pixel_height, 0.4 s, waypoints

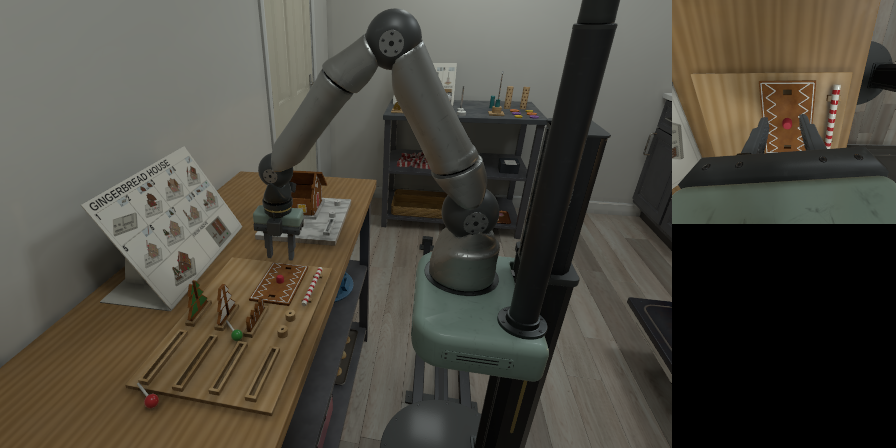R -150 537 869, -4 100 4, 99 5 -15, 44. Base. Camera 620, -1 47 89, 100 2 0

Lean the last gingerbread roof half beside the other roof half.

R278267057496508496500 B500500500
